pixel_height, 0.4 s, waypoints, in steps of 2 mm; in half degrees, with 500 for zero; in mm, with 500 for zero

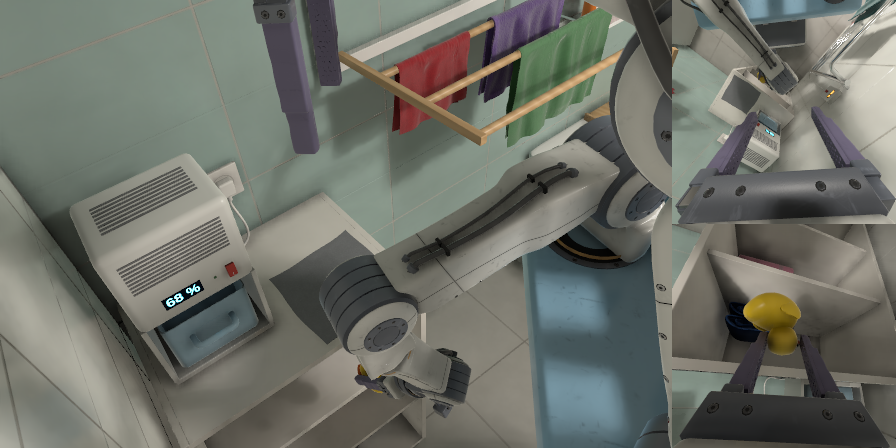R -46 922 507, -51 70 49, -69 0 -72, 47. L -40 210 343, 0 100 0, -19 0 -98, 80. Camera 1737, -9 71 70, 99 12 0

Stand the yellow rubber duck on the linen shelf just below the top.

R368388351500500500497 L317100763
